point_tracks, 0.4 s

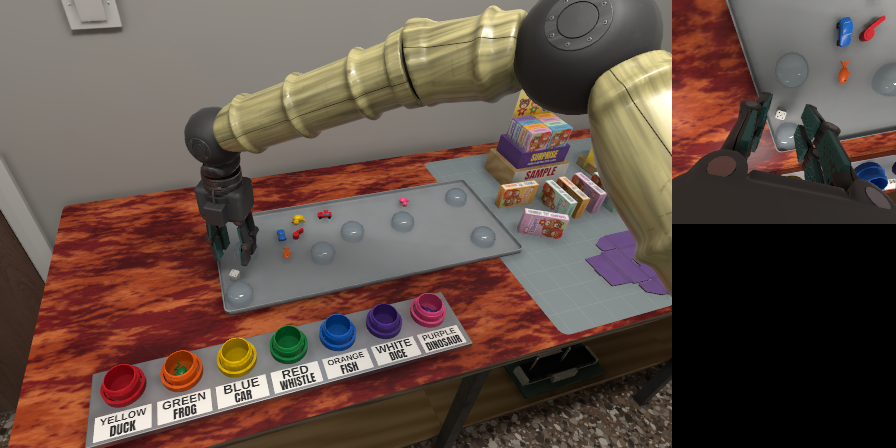R -187 43 810, -3 75 66, 97 17 -15, 41. Camera 647, 3 -75 -66
0: (224.3, 194.5, 0.731)
1: (217.8, 243.4, 0.815)
2: (249.0, 249.3, 0.806)

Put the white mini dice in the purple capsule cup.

0: (226.8, 210.4, 0.753)
1: (222.7, 256.9, 0.836)
2: (248.2, 261.8, 0.828)
